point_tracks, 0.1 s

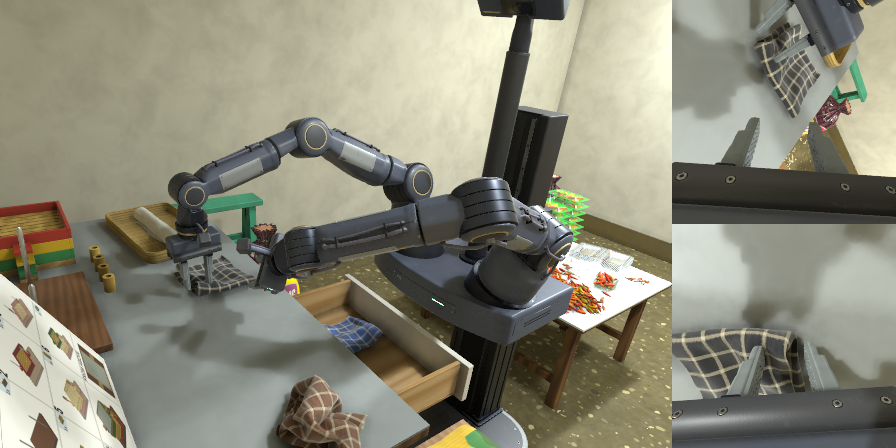R -321 132 1099, -3 91 42, -80 23 -56, 42. L -169 105 1027, -51 27 82, 20 -89 41, 51. Base. Camera 1390, 7 -92 -39
0: (192.0, 233.4, 1.049)
1: (209.6, 275.8, 1.117)
2: (184.2, 283.7, 1.082)
10: (279.9, 260.0, 0.929)
11: (261.6, 256.3, 1.042)
12: (252.8, 286.4, 1.013)
base: (0.000, 0.000, 0.000)

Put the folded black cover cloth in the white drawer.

0: (192.3, 239.7, 1.056)
1: (209.8, 281.5, 1.123)
2: (184.5, 289.5, 1.089)
10: (279.9, 260.0, 0.929)
11: (261.7, 256.2, 1.042)
12: (252.9, 286.4, 1.013)
